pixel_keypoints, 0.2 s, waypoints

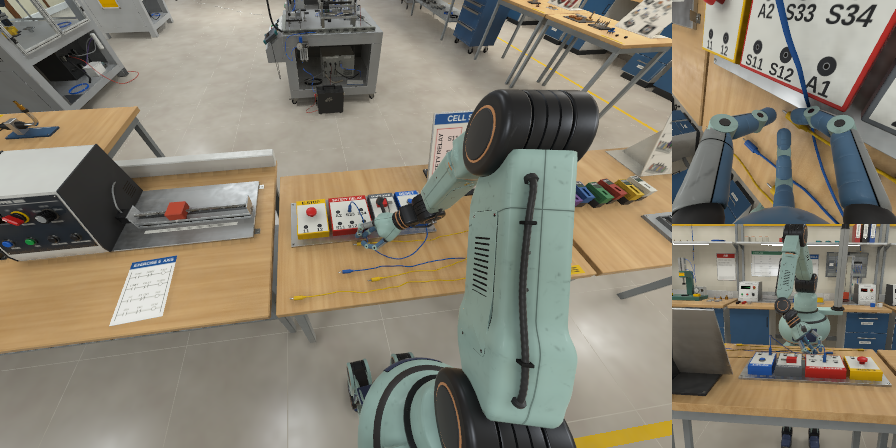R 94 48 791, -64 37 67, 75 45 48, 20, tips 0 -19 146, 15 9 145, -15 9 145. Base. Camera 715, 0 -58 -81

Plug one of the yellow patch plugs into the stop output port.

R552501506520515502529524508t500497501i503502502m496502502 B500500500
